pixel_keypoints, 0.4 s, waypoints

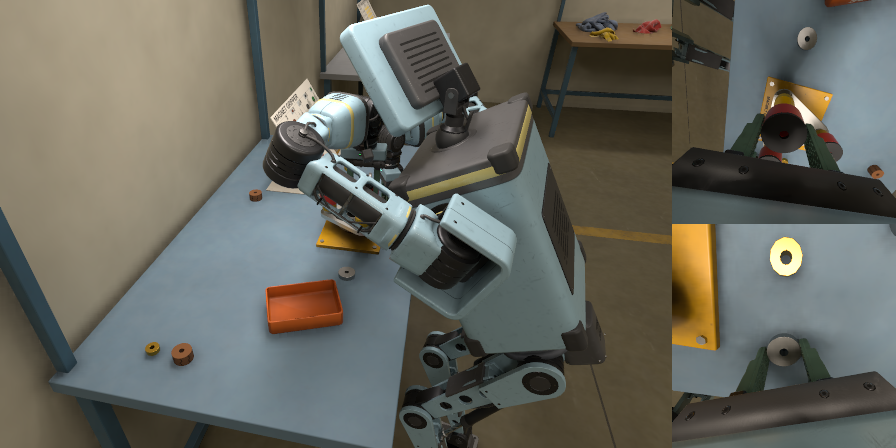R 166 -83 1484, 2 83 55, -20 -54 82, 43. L 72 -94 1196, 2 83 55, -98 -9 17, 54. Base. Camera 774, -1 -83 -56

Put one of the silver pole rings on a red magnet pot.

R551411500551466503547455497 L527407522514466520537469522 B500500500
